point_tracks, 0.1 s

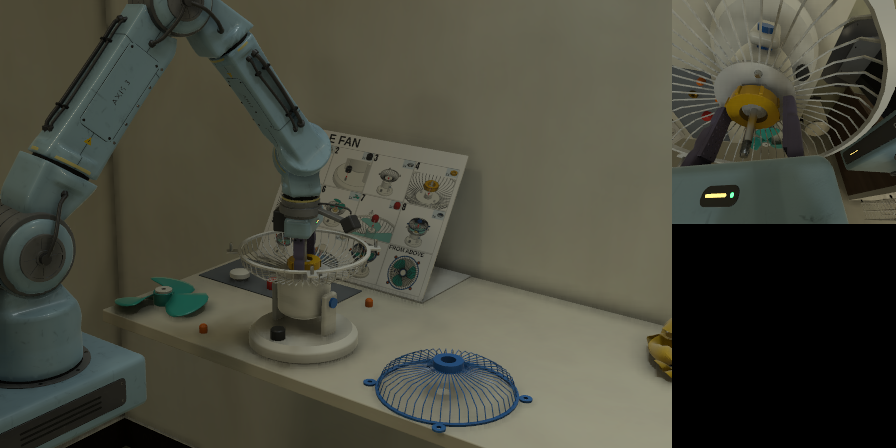R -60 68 1698, -2 95 30, -22 29 -93, 63. Camera 735, 2 -95 -30
0: (299.9, 194.3, 1.663)
1: (305.1, 255.6, 1.737)
2: (292.6, 271.6, 1.660)

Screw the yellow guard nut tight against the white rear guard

0: (301.7, 193.7, 1.665)
1: (302.9, 258.6, 1.721)
2: (298.6, 267.1, 1.680)
